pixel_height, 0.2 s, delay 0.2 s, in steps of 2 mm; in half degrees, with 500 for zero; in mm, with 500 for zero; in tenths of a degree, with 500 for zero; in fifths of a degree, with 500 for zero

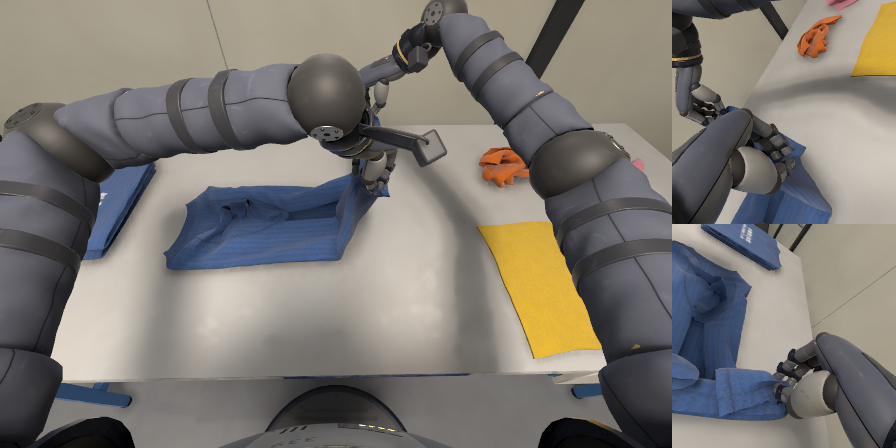R 66 337 560, -4 100 1, -94 -4 34, 0, tips 16 45 122, 23 58 126, 4 56 125, -12 51 121, -28 53 110. L 63 323 327, 0 100 0, -56 0 -83, 0, tips 17 -47 121, 21 -61 125, 4 -59 124, -12 -56 122, -27 -57 110. Base. Head 0 52. Camera 1344, 0 79 61, 100 0 0

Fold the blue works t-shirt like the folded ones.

R338112512503499507500t503524488i497483493m501492496r500500500l500500500 L334182519500497501500t502480490i499518493m500505498r500500500l500500500 B500500500 E500500
